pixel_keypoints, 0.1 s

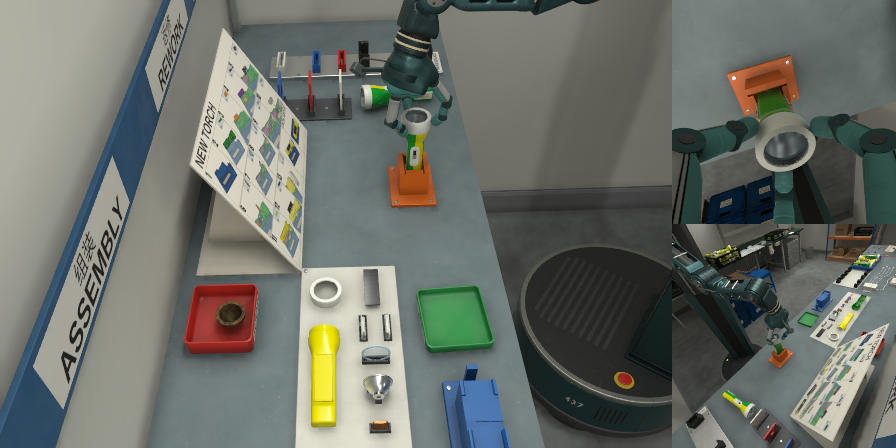R 148 -198 1168, 19 55 81, 66 -68 31, 56, tips 0 -35 152, 31 18 152, -32 18 153. Base. Camera 878, -3 -70 -72

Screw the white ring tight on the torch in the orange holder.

R574253490564350487593309492t500493500i506503500m494503500 B500500500
